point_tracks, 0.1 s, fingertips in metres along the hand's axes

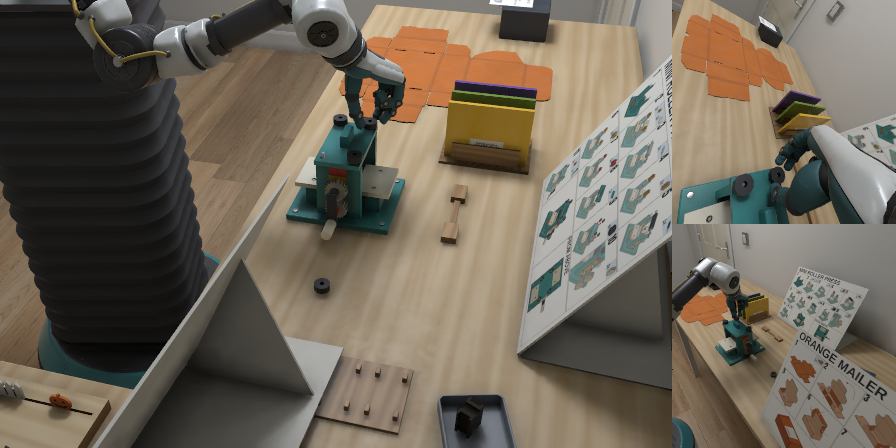R 57 -173 1176, 1 80 60, 82 -35 46, 23, tips 15 27 124, 23 65 125, 6 66 125, -10 41 66, -21 39 60. Base. Camera 720, -1 -79 -61
0: (371.4, 46.1, 1.105)
1: (359.2, 120.0, 1.166)
2: (380.5, 112.4, 1.186)
3 thumb: (0.015, 0.027, 0.124)
4 index: (0.023, 0.065, 0.125)
5 middle: (0.006, 0.066, 0.125)
6 ring: (-0.010, 0.041, 0.066)
7 little: (-0.021, 0.039, 0.060)
base: (0.000, 0.000, 0.000)

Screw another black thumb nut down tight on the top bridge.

0: (371.5, 46.3, 1.104)
1: (364.8, 121.2, 1.164)
2: (375.1, 111.1, 1.190)
3 thumb: (0.015, 0.029, 0.124)
4 index: (0.023, 0.061, 0.125)
5 middle: (0.006, 0.062, 0.125)
